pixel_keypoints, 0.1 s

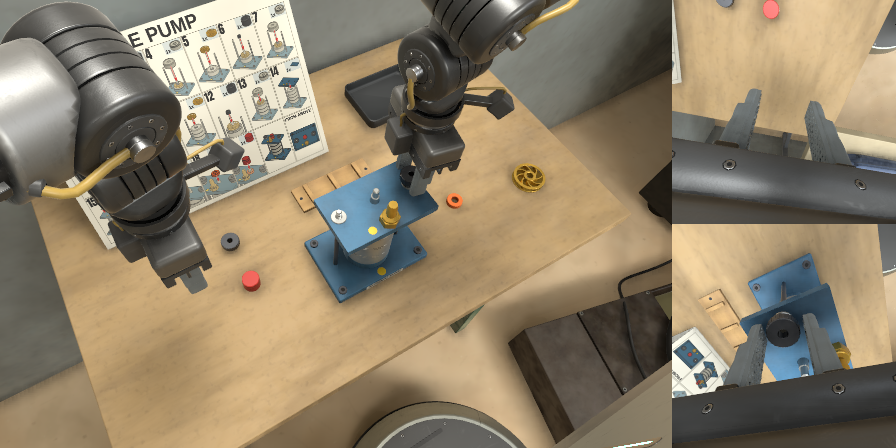R 104 -69 677, -3 49 87, 33 83 -45, 37. L -170 46 558, -3 49 87, 50 76 -41, 44. Camera 739, 3 -49 -87

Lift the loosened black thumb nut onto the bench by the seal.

R591336501575400502573449499 L321478501362592501341526501
